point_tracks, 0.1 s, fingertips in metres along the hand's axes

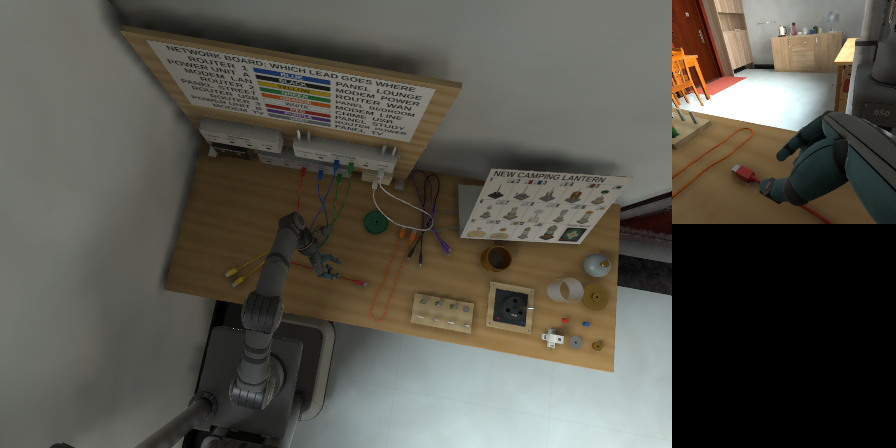R 5 144 1263, 75 21 63, -12 98 -18, 14, tips 12 20 105, 12 58 105, 6 37 62. Base. Camera 1356, 1 -19 -98
0: (306.8, 262.5, 1.187)
1: (337.3, 262.6, 1.266)
2: (336.0, 273.2, 1.259)
3 thumb: (0.012, 0.020, 0.105)
4 index: (0.012, 0.058, 0.105)
5 middle: (0.006, 0.037, 0.062)
base: (0.000, 0.000, 0.000)

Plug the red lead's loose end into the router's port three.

0: (313.6, 264.3, 1.189)
1: (343.6, 269.5, 1.264)
2: (340.5, 279.9, 1.257)
4 index: (0.012, 0.057, 0.105)
5 middle: (0.005, 0.037, 0.062)
